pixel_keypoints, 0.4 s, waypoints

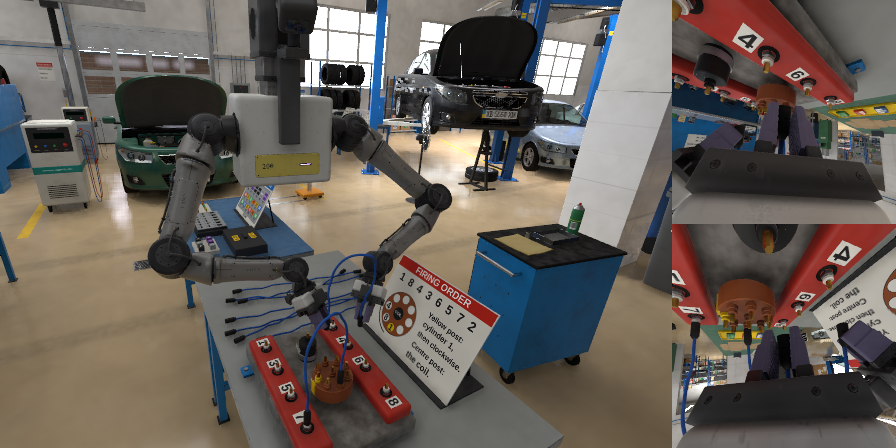R -37 284 1026, 48 88 2, 52 -30 80, 17. L 80 283 1082, -29 94 -19, 89 20 -41, 17. Base. Camera 849, 4 -93 -37

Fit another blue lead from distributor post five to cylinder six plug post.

R482615456501676451505670438 L541608455534670448528667441 B500500500
